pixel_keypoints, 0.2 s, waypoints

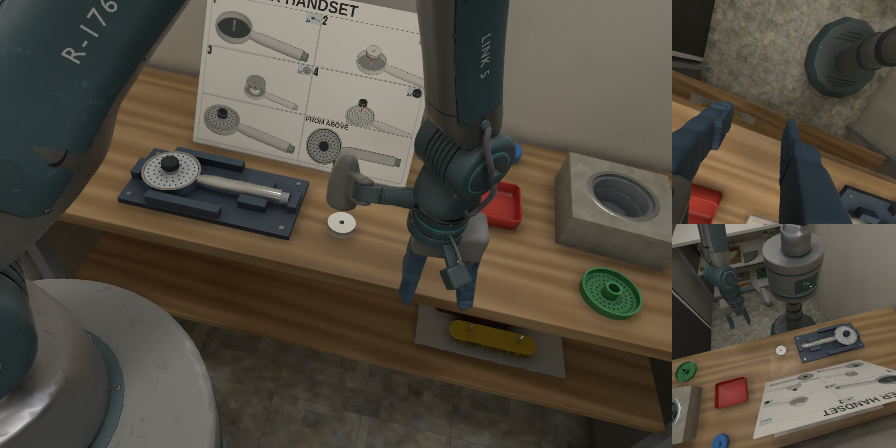R 104 92 683, -9 67 74, -99 -14 0, 61. Base. Camera 642, 9 -67 -74

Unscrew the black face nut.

R561481524569580513523557528 B501499500
